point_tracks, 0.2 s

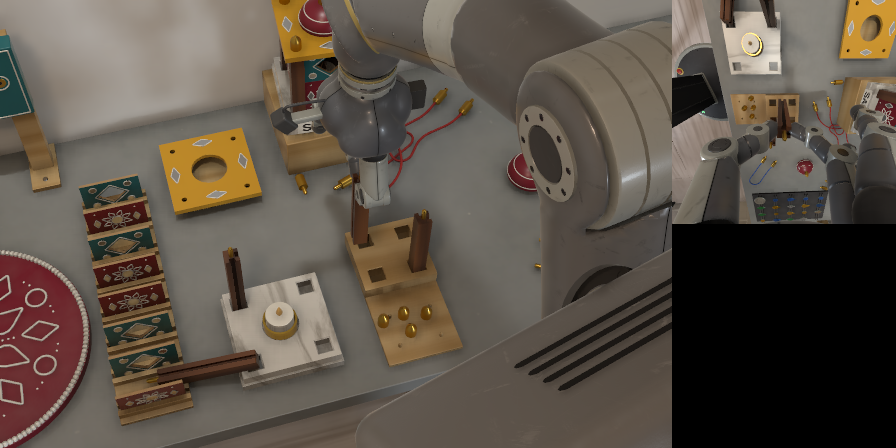R 31 -55 1139, -1 54 84, -22 -82 53, 12, tips 0 -19 175, 30 95 176, 0 16 177, -30 97 175. Base. Camera 1931, 1 -57 -82
0: (364.2, 112.2, 1.038)
1: (364.0, 187.6, 1.131)
2: (357.6, 166.4, 1.147)
3: (0.000, -0.019, 0.175)
4: (0.030, 0.095, 0.176)
5: (0.000, 0.016, 0.177)
6: (-0.030, 0.097, 0.175)
base: (0.000, 0.000, 0.000)

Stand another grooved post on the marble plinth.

0: (347.7, 122.3, 1.034)
1: (348.8, 192.7, 1.130)
2: (338.2, 181.7, 1.138)
3: (0.000, -0.003, 0.168)
4: (0.030, 0.094, 0.177)
5: (0.000, -0.008, 0.166)
6: (-0.030, 0.094, 0.176)
